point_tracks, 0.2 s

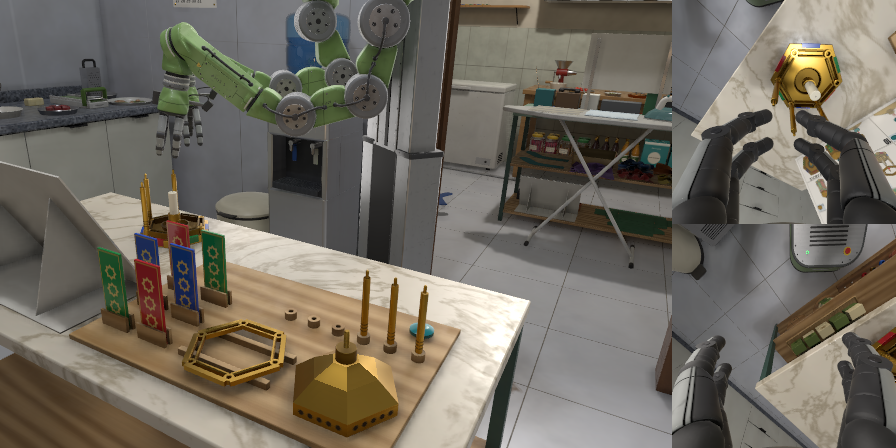R -442 -262 1544, -3 94 35, 43 33 -84, 126, tips 18 -74 147, 18 74 147, -18 74 147, -18 -74 147. L -412 -184 1263, -22 93 31, 22 35 -91, 25, tips 19 20 146, 18 -21 147, -18 -20 146, -18 20 146. Base. Camera 1315, 3 -94 -35
0: (185.0, 95.1, 1.501)
1: (183.6, 131.5, 1.605)
2: (192.6, 140.6, 1.482)
3: (0.018, -0.074, 0.147)
4: (0.018, 0.074, 0.147)
5: (-0.018, 0.074, 0.147)
6: (-0.018, -0.074, 0.147)
10: (173.3, 99.4, 1.226)
11: (166.6, 150.2, 1.243)
12: (168.1, 146.2, 1.284)
13: (0.019, 0.020, 0.146)
14: (0.018, -0.021, 0.147)
15: (-0.018, -0.020, 0.146)
16: (-0.018, 0.020, 0.146)
base: (0.000, 0.000, 0.000)

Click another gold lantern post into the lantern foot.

0: (185.2, 95.0, 1.501)
1: (183.7, 131.4, 1.605)
2: (192.7, 140.6, 1.482)
10: (182.0, 96.0, 1.186)
11: (175.3, 148.7, 1.203)
12: (176.8, 144.5, 1.245)
13: (0.019, 0.021, 0.146)
14: (0.018, -0.021, 0.146)
16: (-0.018, 0.021, 0.146)
